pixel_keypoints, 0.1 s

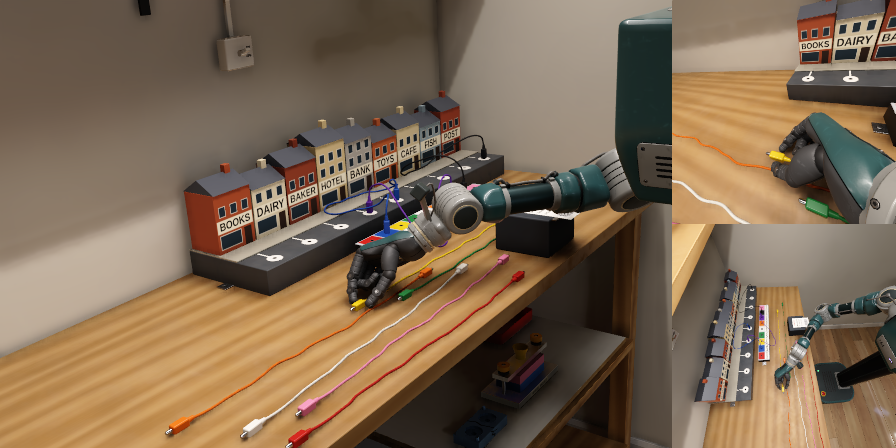R 44 125 1292, -36 88 -32, -81 -12 57, 8, tips 16 30 125, 15 62 125, 7 43 74, -10 40 66, -22 39 60. Base. Camera 550, -8 -94 -32

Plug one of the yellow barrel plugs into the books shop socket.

R549516500530611502520609499t499504500i501495500m500500500r500500500l500500500 B500500500
